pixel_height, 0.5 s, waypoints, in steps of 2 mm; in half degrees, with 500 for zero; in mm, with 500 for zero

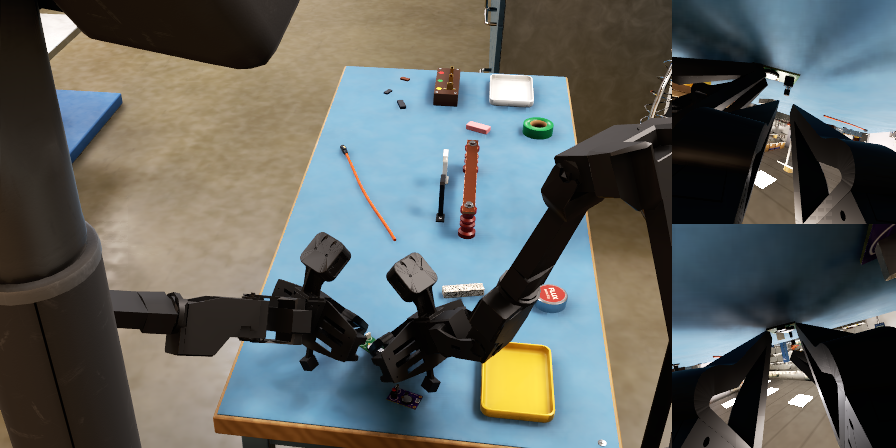R 48 781 876, -57 56 59, -72 0 -69, 24. L 19 757 893, 63 53 57, -67 1 74, 12. Camera 1595, -1 56 83, 100 2 0

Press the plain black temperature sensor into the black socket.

R380344407500500500496 L358320420500499500488
